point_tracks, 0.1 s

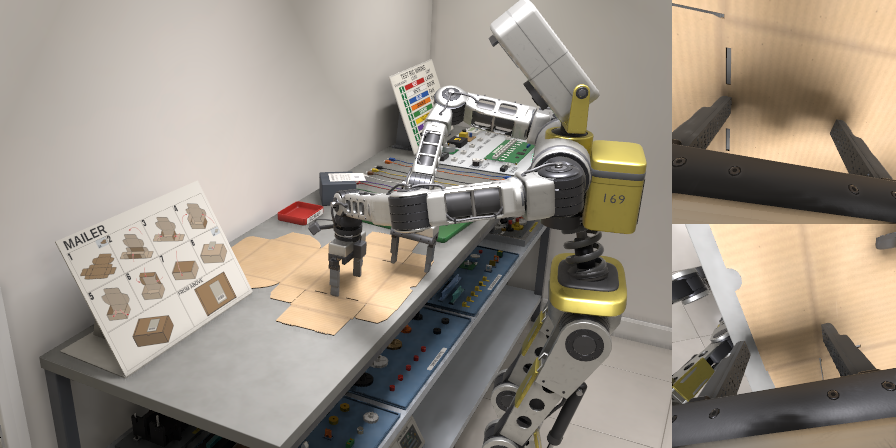R 190 98 1885, -7 91 41, -90 -23 37, 80. L 26 142 1835, -2 92 39, 47 -34 82, 110. Base. Camera 1699, 0 -92 -38
0: (415.0, 218.6, 1.835)
1: (428.4, 266.6, 1.866)
2: (391.6, 256.6, 1.903)
10: (346.7, 236.0, 1.788)
11: (357.1, 270.0, 1.888)
12: (333.0, 290.9, 1.782)
base: (0.000, 0.000, 0.000)

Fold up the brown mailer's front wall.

0: (416.5, 222.1, 1.836)
1: (430.0, 270.0, 1.867)
2: (393.2, 260.1, 1.904)
10: (349.1, 243.7, 1.797)
11: (359.9, 278.5, 1.894)
12: (335.7, 298.5, 1.787)
